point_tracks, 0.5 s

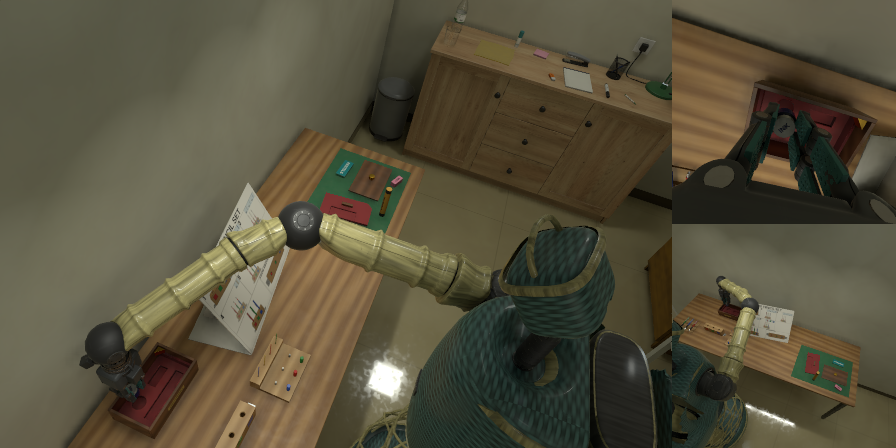R -505 400 1174, -12 66 75, 36 -67 65, 25. Base. Camera 1315, 13 -66 -74
0: (118.4, 365.1, 1.084)
1: (123.0, 394.6, 1.159)
2: (134.7, 378.3, 1.188)
base: (0.000, 0.000, 0.000)

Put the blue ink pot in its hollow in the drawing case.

0: (125.9, 373.7, 1.124)
1: (130.3, 400.1, 1.201)
2: (139.4, 387.2, 1.225)
